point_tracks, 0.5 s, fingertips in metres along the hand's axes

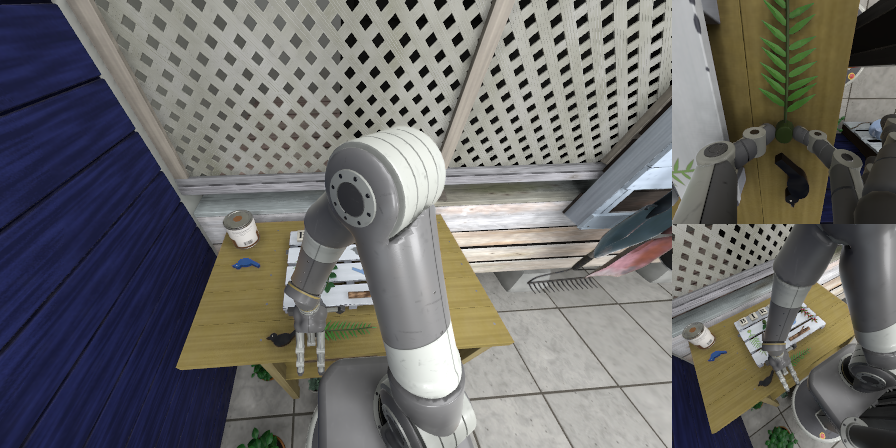R -76 353 755, 0 70 71, 1 71 -70, 21, tips 0 -23 176, 30 122 159, 0 21 178, -30 123 159. Base. Camera 810, 0 -70 -71
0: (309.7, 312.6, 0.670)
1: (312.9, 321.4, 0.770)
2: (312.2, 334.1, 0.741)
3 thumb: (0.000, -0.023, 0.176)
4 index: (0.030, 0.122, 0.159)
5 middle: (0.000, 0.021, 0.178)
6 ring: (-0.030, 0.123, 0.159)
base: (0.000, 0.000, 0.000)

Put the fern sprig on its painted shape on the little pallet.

0: (308.8, 308.5, 0.650)
1: (312.1, 320.5, 0.744)
2: (311.7, 328.3, 0.726)
3 thumb: (0.000, -0.018, 0.174)
4 index: (0.030, 0.109, 0.168)
5 middle: (0.000, 0.013, 0.176)
6 ring: (-0.030, 0.108, 0.169)
